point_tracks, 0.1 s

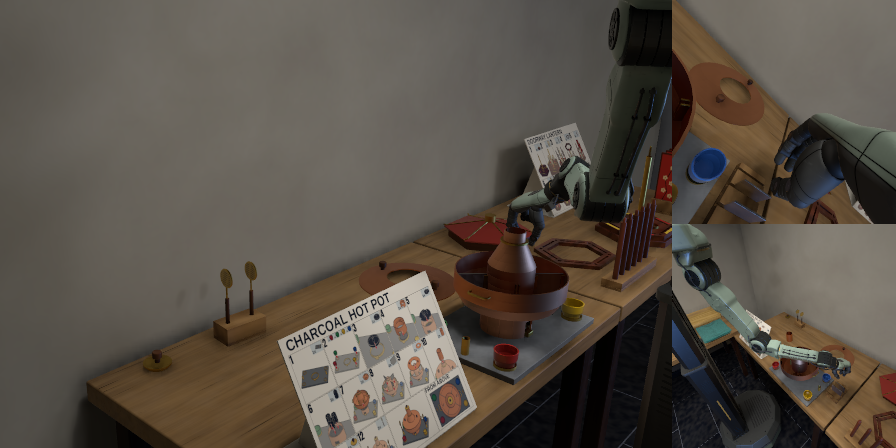R 518 37 2049, 7 85 51, -69 -33 65, 19, tips 19 37 148, 31 75 150, 8 76 150, -13 48 79. Base. Camera 872, 2 -94 -34
0: (526.8, 198.5, 1.987)
1: (530.3, 239.2, 2.037)
2: (518.1, 234.2, 2.062)
3: (0.019, 0.037, 0.148)
4: (0.031, 0.075, 0.150)
5: (0.008, 0.076, 0.150)
6: (-0.013, 0.048, 0.079)
base: (0.000, 0.000, 0.000)

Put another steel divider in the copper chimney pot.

0: (528.5, 209.6, 2.001)
1: (531.9, 249.3, 2.052)
2: (519.2, 244.5, 2.076)
3: (0.019, 0.036, 0.148)
4: (0.031, 0.076, 0.150)
6: (-0.013, 0.049, 0.079)
